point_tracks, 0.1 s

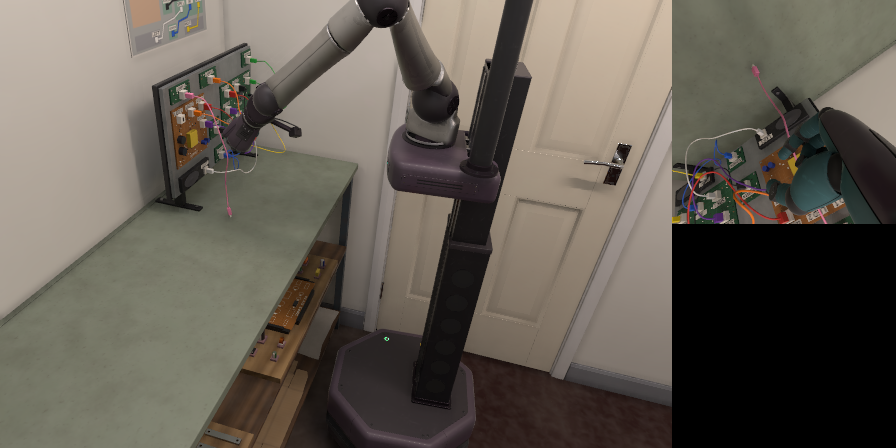R -256 -242 1377, -23 -25 94, -56 83 8, 14, tips 15 26 124, 15 67 125, 7 43 74, -10 41 66, -21 39 59. Base. Camera 1667, 7 -84 -53
0: (245.2, 139.5, 1.265)
1: (245.7, 130.4, 1.376)
2: (239.1, 140.7, 1.379)
3: (0.015, 0.026, 0.124)
4: (0.015, 0.067, 0.125)
5: (0.007, 0.043, 0.074)
6: (-0.010, 0.041, 0.066)
7: (-0.021, 0.039, 0.059)
base: (0.000, 0.000, 0.000)

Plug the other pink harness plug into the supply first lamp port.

0: (247.7, 141.9, 1.271)
1: (252.3, 138.0, 1.388)
2: (244.1, 146.9, 1.388)
6: (-0.010, 0.041, 0.065)
